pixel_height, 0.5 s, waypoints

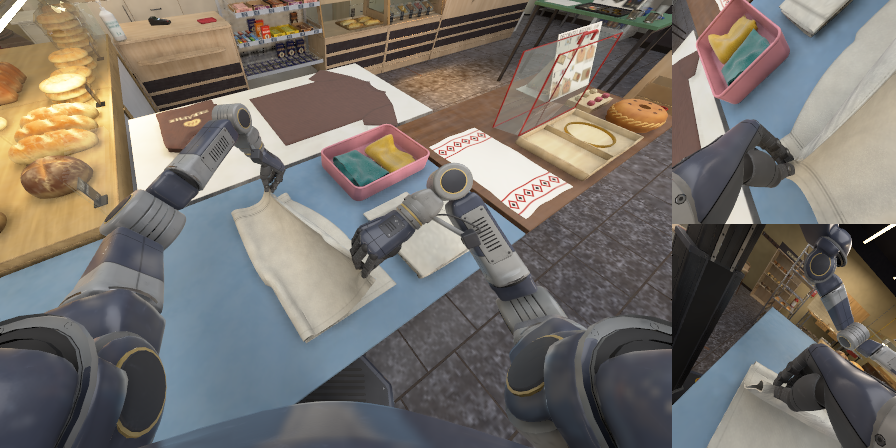R 65 452 202, -29 94 -18, -81 -34 -48, 0, tips 15 41 125, 22 53 126, 2 47 126, -13 47 122, -28 49 109. L -217 527 520, -32 93 -19, -80 -37 -48, 0, tips 16 -39 125, 21 -54 127, 6 -53 126, -13 -47 122, -28 -49 109. Base. Head 0 54. Camera 613, 0 81 58, 100 0 0

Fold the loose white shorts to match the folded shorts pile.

R369269141498500504500t504538480i496478490m503490494r500500500l500500500 L270188077498501504500t505461479i498525489m499512494r500499500l500500500 B500500500
